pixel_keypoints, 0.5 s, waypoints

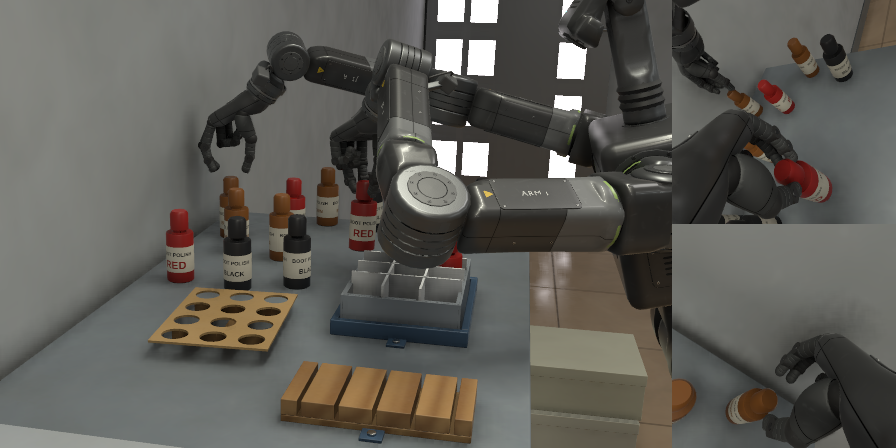R -191 -107 1566, -2 96 26, -98 -7 20, 44, tips 15 17 124, 24 76 126, 6 76 125, -10 40 66, -21 40 59. L 47 -61 1386, -2 97 26, 54 23 -81, 20, tips 14 -27 124, 25 -61 126, 6 -63 125, -10 -40 63, -21 -40 57. Base. Camera 1243, 2 -97 -26

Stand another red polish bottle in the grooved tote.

R392311499t500500500r500500499l500500500 L549304386551432392541427385t504474491i497515494m500511495r500500495l500499496 B500500500
